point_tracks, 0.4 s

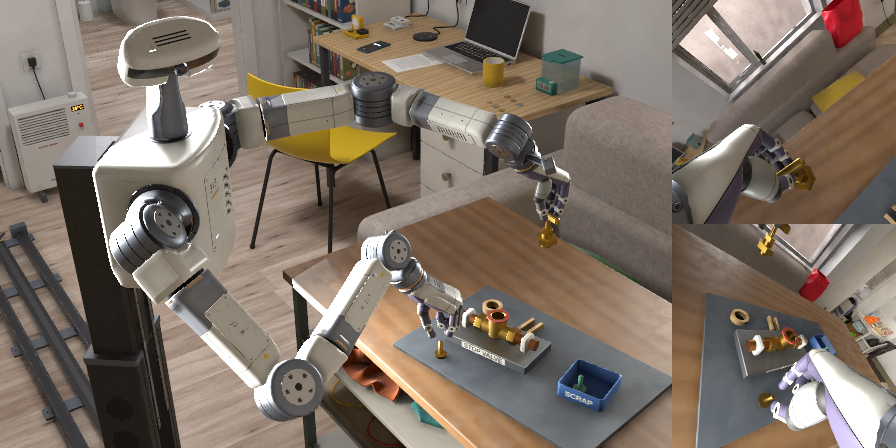R 206 210 1793, 5 87 49, 100 -5 -1, 8, tips 15 30 124, 15 63 126, 6 43 74, -10 40 66, -21 39 59. L 442 -21 1901, 5 87 50, -88 27 -39, 7, tips 15 -35 124, 22 -57 125, 4 -57 125, -12 -57 121, -28 -53 109. Base. Camera 1148, -4 -87 -49
0: (440.6, 278.7, 1.734)
1: (432.9, 330.7, 1.793)
2: (447.4, 330.0, 1.793)
3: (0.015, 0.030, 0.124)
4: (0.015, 0.063, 0.126)
5: (0.006, 0.043, 0.074)
6: (-0.010, 0.040, 0.066)
7: (-0.021, 0.039, 0.059)
10: (552.4, 160.7, 1.841)
11: (543.1, 214.7, 1.895)
12: (553.4, 211.2, 1.906)
13: (0.015, -0.035, 0.124)
14: (0.022, -0.057, 0.125)
15: (0.004, -0.057, 0.125)
16: (-0.012, -0.057, 0.121)
17: (-0.028, -0.053, 0.109)
base: (0.000, 0.000, 0.000)

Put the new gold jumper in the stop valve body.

0: (440.7, 288.1, 1.744)
1: (433.2, 339.2, 1.804)
2: (447.1, 338.5, 1.804)
3: (0.015, 0.031, 0.124)
5: (0.006, 0.043, 0.073)
7: (-0.021, 0.040, 0.059)
10: (552.3, 160.5, 1.841)
11: (544.4, 214.0, 1.896)
12: (552.0, 211.4, 1.904)
13: (0.016, -0.054, 0.117)
14: (0.020, -0.045, 0.121)
15: (0.004, -0.051, 0.122)
16: (-0.012, -0.055, 0.121)
